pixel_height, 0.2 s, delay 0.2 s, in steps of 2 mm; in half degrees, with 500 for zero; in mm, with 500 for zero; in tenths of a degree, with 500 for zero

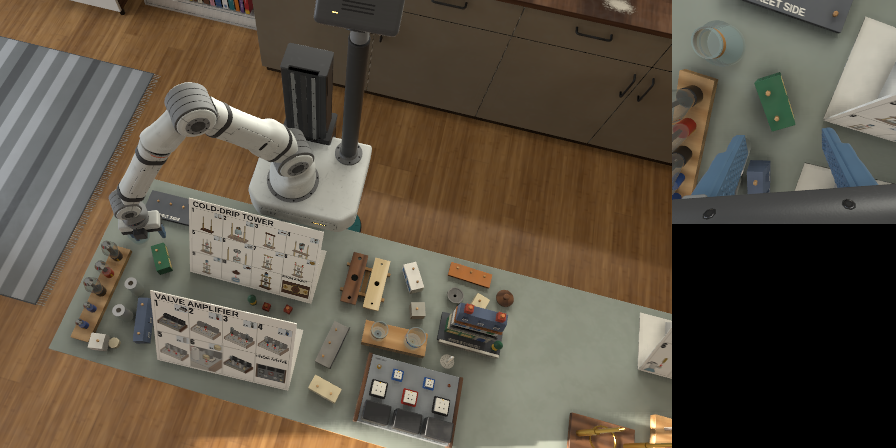R -522 1511 616, 0 100 0, 99 0 14, 66. Base. Camera 2474, 2 92 40, 100 -3 0

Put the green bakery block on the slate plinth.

R155246434500476501500 B500500500
